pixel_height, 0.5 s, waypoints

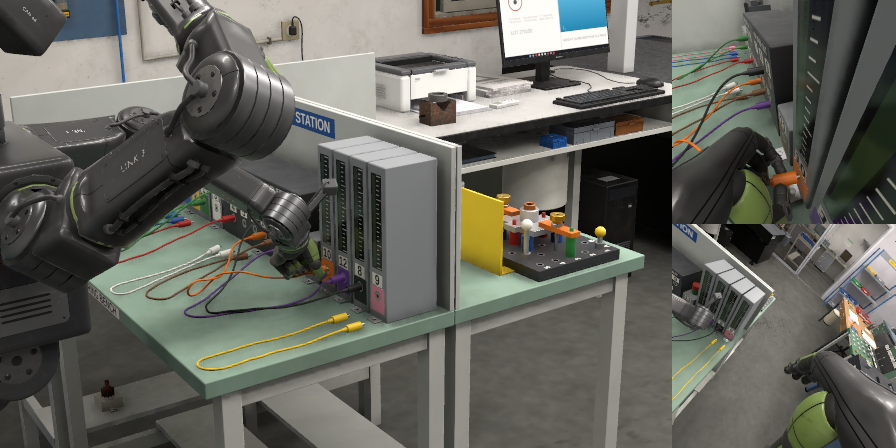R -142 269 1280, 0 100 0, 85 0 53, 96, tips 15 -12 123, 21 106 124, 4 106 125, -13 107 122, -28 104 102. L -48 677 1752, 48 85 23, 52 -7 -85, 0, tips 12 -36 104, 19 -57 107, 7 -45 63, -10 -43 56, -22 -42 51. Base. Camera 710, -1 31 95, 100 3 0

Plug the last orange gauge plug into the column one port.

R232115441500500500500 L324272038520500511500t507482490i504519488m500500500r500500501l500500500 B500500500
